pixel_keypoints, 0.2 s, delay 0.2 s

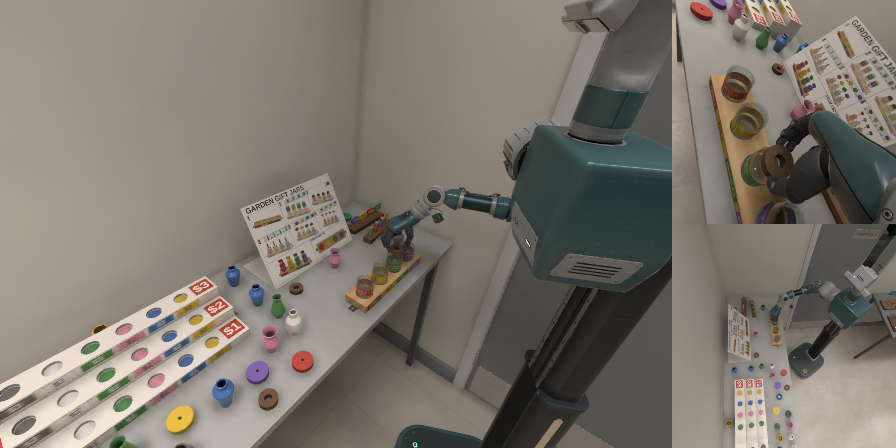R 214 82 1130, -3 85 52, -100 0 -7, 40, tips 15 19 124, 24 73 126, 6 74 125, -10 42 56, -22 42 51. Base. Camera 780, 3 -85 -53

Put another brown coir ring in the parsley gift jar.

R564491503566535502553535503t501514498i499492498m500494499r500500500l501500500 B500500500
